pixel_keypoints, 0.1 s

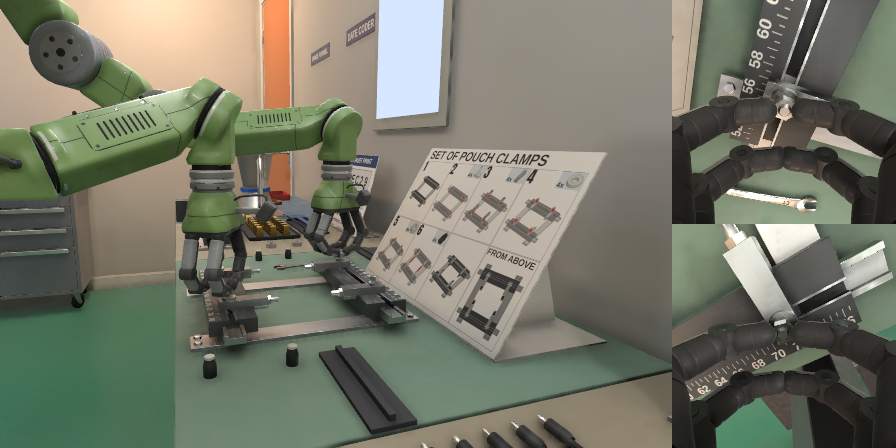R -172 100 646, -1 98 17, -14 17 -98, 9, tips 18 -12 131, 18 12 131, -18 6 129, -18 -6 129. L -1 62 879, -1 98 18, -80 10 -59, 8, tips 18 12 130, 18 -12 130, -18 -6 130, -18 6 130. Base. Camera 273, 1 -98 -18

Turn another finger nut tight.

R379479502385598495378605508t500507496i500490495m500491495r500509495 L500455501495546505503544498t500493497i500510495m500510494r500490494
